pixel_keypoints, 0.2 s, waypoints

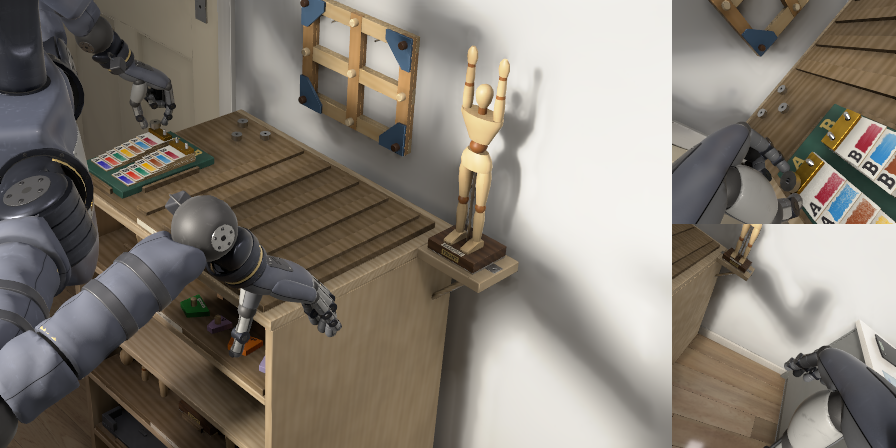R -72 136 1394, -3 85 53, 84 -26 48, 96, tips 15 -12 123, 21 106 124, 4 106 125, -13 107 122, -28 104 102. L -368 -209 2270, -3 85 52, -91 19 -36, 15, tips 15 -26 124, 15 -68 126, 6 -45 71, -10 -41 63, -22 -40 57. Base. Camera 1109, 4 -85 -53

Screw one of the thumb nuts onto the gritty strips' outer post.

R443541500 L317263500313347500326343500t500500500i500500500m500500502r500500502l500500501 B500500500
